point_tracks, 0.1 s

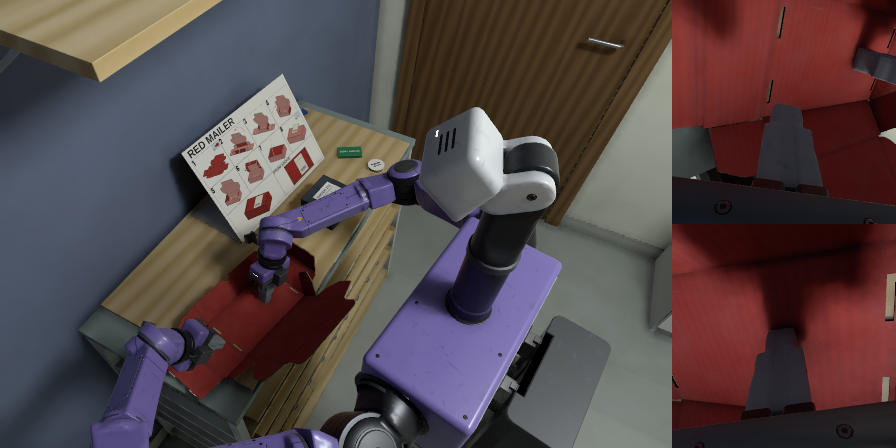R -182 185 1192, -21 78 59, 58 -39 72, 0. L -265 262 1038, 33 18 93, 52 -85 -2, 0. Base. Camera 1927, 2 -64 -77
0: (269.7, 261.0, 1.122)
1: (260.9, 297.4, 1.185)
2: (266.3, 293.5, 1.200)
10: (181.5, 344.5, 0.927)
11: (218.1, 337.1, 1.038)
12: (213.5, 344.8, 1.039)
base: (0.000, 0.000, 0.000)

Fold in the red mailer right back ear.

0: (270.1, 265.0, 1.131)
1: (261.9, 301.0, 1.195)
2: (267.2, 297.1, 1.209)
10: (177.5, 382.2, 0.893)
11: (216.1, 370.8, 1.004)
12: (211.3, 378.7, 1.004)
